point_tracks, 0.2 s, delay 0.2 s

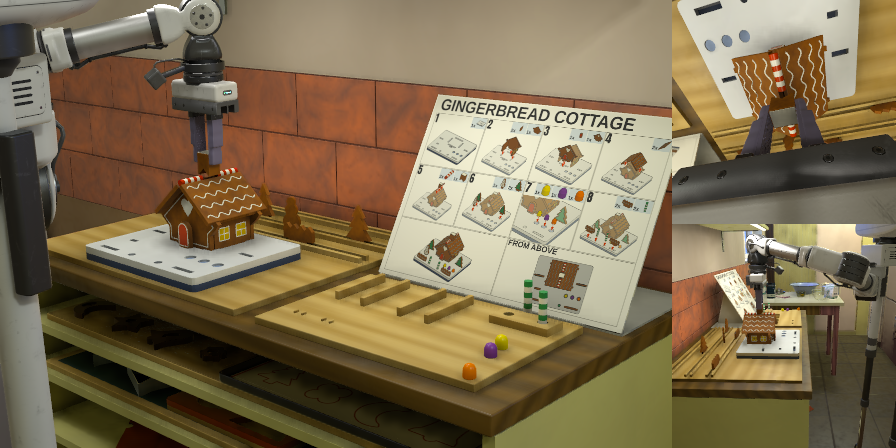R -208 -111 1735, 2 97 26, -73 -16 67, 28. Base. Camera 1360, -2 -97 -26
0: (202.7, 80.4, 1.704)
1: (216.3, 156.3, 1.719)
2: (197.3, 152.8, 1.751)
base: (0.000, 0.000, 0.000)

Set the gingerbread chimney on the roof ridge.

0: (203.3, 85.2, 1.707)
1: (214.7, 160.7, 1.725)
2: (199.6, 157.8, 1.750)
